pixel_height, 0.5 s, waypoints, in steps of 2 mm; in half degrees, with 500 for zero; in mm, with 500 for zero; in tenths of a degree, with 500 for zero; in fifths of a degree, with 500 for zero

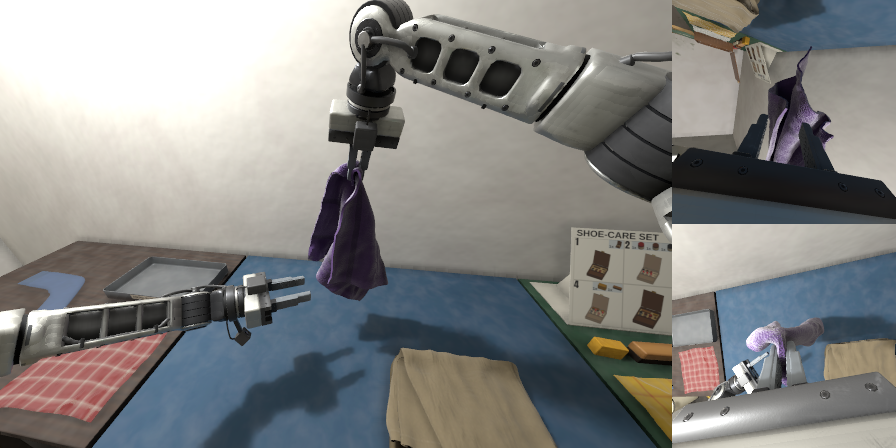R 38 116 427, -8 92 39, 99 10 -4, 8. L -77 366 379, 92 9 37, -37 2 93, 43. Base. Head -2 28. Camera 1384, 0 47 88, 100 0 0

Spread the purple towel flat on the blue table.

R355172634500500500501 L310282512505507491501 B500500500
